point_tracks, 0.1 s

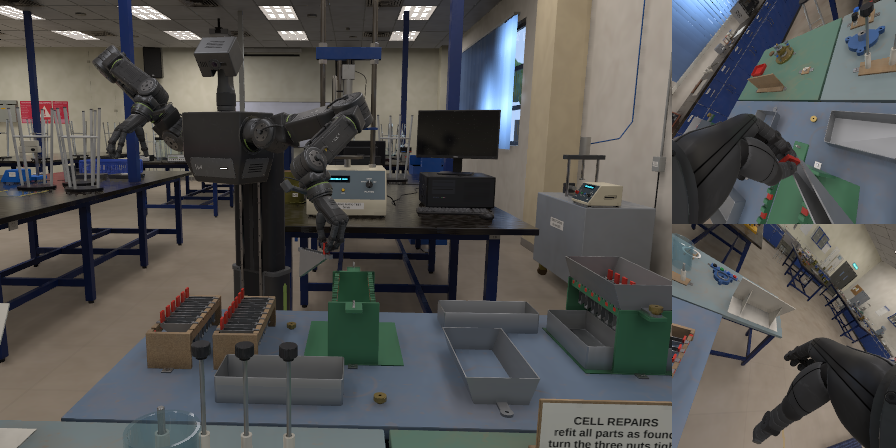R -585 -199 1520, -1 99 17, -54 14 -83, 81, tips 13 -10 103, 18 89 104, 3 90 105, -11 90 102, -24 88 86. L -21 53 1249, -13 96 25, -77 -25 59, 1, tips 13 -31 104, 20 -45 106, 5 -46 105, -8 -34 48, -18 -34 43. Base. Camera 562, 1 -99 -17
0: (128.0, 110.5, 1.499)
1: (145.3, 152.8, 1.562)
2: (115.0, 153.9, 1.478)
3: (0.013, -0.010, 0.103)
4: (0.018, 0.089, 0.104)
5: (0.003, 0.090, 0.105)
6: (-0.011, 0.090, 0.102)
7: (-0.024, 0.088, 0.086)
10: (332.4, 195.8, 1.220)
11: (322.6, 244.3, 1.256)
12: (329.5, 246.8, 1.243)
13: (0.013, -0.031, 0.104)
14: (0.020, -0.045, 0.106)
15: (0.005, -0.046, 0.105)
16: (-0.008, -0.034, 0.048)
17: (-0.018, -0.034, 0.043)
base: (0.000, 0.000, 0.000)

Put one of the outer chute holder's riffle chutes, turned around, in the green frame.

0: (128.3, 110.4, 1.500)
1: (145.5, 152.7, 1.562)
2: (115.2, 153.8, 1.479)
10: (368.1, 194.8, 1.246)
11: (356.1, 243.3, 1.271)
12: (364.3, 244.9, 1.267)
13: (0.015, -0.047, 0.098)
14: (0.018, -0.036, 0.102)
15: (0.004, -0.039, 0.101)
